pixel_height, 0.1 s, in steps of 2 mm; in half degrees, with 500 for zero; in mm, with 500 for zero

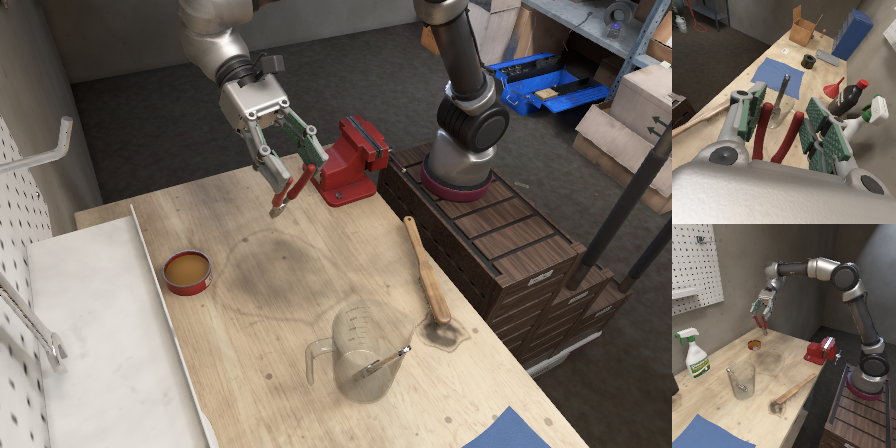R -31 449 545, 57 45 -68, -76 0 -64, 54. Camera 1681, 4 72 69, 100 -6 0

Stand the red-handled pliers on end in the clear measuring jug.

R320184618494505495490
